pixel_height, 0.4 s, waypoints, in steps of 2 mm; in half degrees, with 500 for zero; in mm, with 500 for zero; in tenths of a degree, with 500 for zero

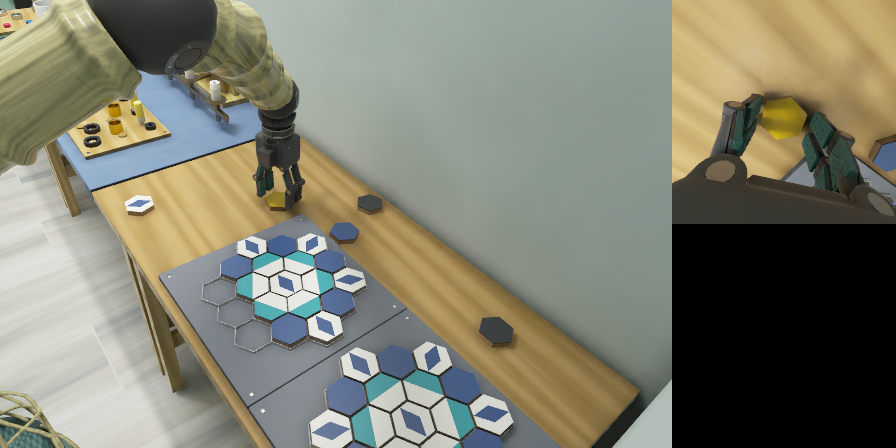R -90 655 889, 0 100 1, 86 0 -52, 64. Base. Camera 1488, 4 64 77, 100 -6 0

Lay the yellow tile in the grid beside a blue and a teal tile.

R278194413500500500497 B500500500
